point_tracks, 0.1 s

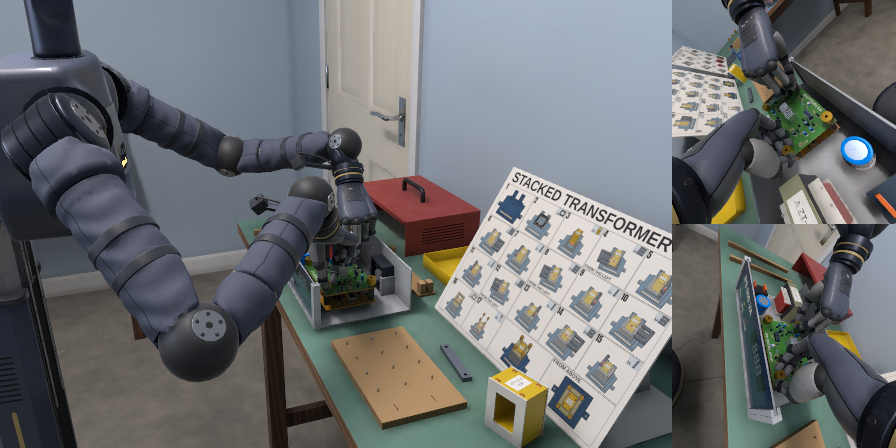R -18 104 1112, 1 93 36, 32 -34 88, 8, tips 12 34 124, 24 57 124, 6 58 124, -10 41 58, -21 40 53. L 26 56 1236, 1 93 38, -20 -37 91, 8, tips 16 -35 123, 24 -58 125, 6 -58 124, -10 -40 59, -21 -40 54. Base. Camera 1397, -2 -93 -37
0: (324.2, 218.6, 1.069)
1: (322.7, 282.8, 1.100)
2: (327.8, 276.2, 1.125)
3: (0.012, 0.034, 0.124)
4: (0.024, 0.057, 0.124)
5: (0.006, 0.058, 0.124)
6: (-0.010, 0.041, 0.058)
7: (-0.021, 0.040, 0.053)
10: (347.3, 194.9, 1.191)
11: (346.0, 247.3, 1.249)
12: (349.0, 252.9, 1.223)
13: (0.016, -0.035, 0.123)
14: (0.024, -0.058, 0.125)
15: (0.006, -0.058, 0.124)
16: (-0.010, -0.040, 0.059)
17: (-0.021, -0.040, 0.054)
base: (0.000, 0.000, 0.000)

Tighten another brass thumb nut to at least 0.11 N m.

0: (323.3, 218.1, 1.069)
1: (321.3, 280.9, 1.106)
2: (328.2, 276.9, 1.120)
3: (0.018, 0.052, 0.117)
4: (0.022, 0.051, 0.122)
5: (0.006, 0.052, 0.121)
7: (-0.021, 0.041, 0.052)
10: (347.2, 193.9, 1.191)
11: (348.3, 247.6, 1.243)
12: (347.1, 251.5, 1.225)
13: (0.016, -0.052, 0.117)
14: (0.022, -0.051, 0.122)
15: (0.006, -0.050, 0.121)
16: (-0.010, -0.041, 0.057)
17: (-0.021, -0.041, 0.052)
